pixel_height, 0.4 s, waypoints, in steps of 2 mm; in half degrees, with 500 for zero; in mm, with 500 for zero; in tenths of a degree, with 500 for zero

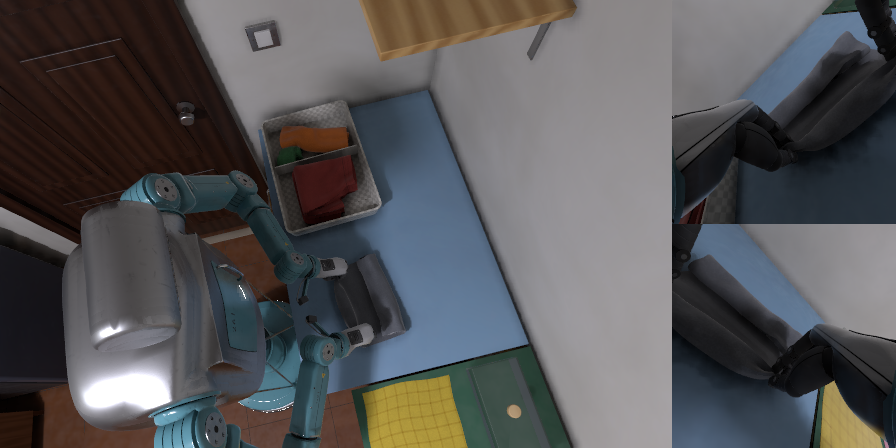R -16 1200 128, 4 100 1, 95 -4 32, 3, tips 17 33 125, 22 50 126, 4 51 125. L -83 1199 308, 3 100 1, -95 4 -32, 1, tips 14 -35 125, 20 -52 126, 4 -50 125. Base. Camera 2044, -7 93 37, 100 7 0

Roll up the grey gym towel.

R366333434497501510497t501529488i497482492m501492496 L341271434496500510499t504470488i499521490m501508495 B500500500
